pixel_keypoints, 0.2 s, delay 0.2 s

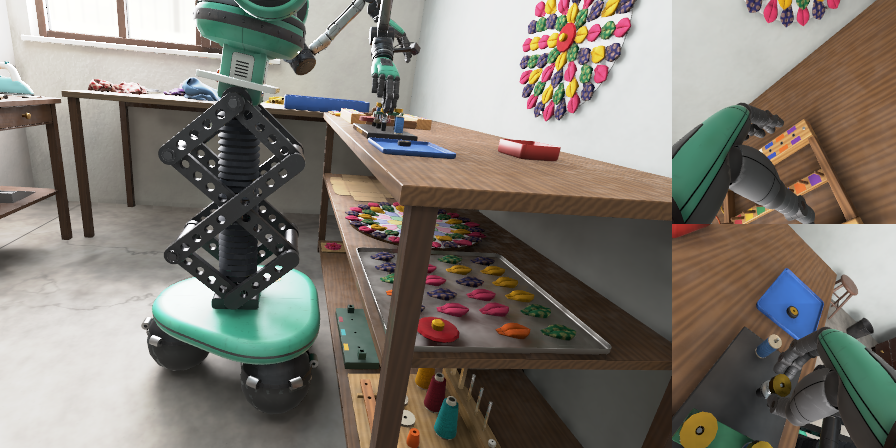R 145 -332 1138, -9 94 32, 13 33 -93, 25, tips 15 27 125, 24 67 126, 6 67 125, -10 40 65, -21 39 58. L 209 -613 1469, -9 95 31, -99 -5 -12, 96, tips 15 12 123, 21 -106 124, 4 -106 125, -13 -107 122, -28 -104 102. Base. Camera 916, 9 -95 -31

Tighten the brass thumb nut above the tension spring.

R554259499545325501554328497t500498500i500503500m500501500r500500501l501500501 L560197500 B500500500
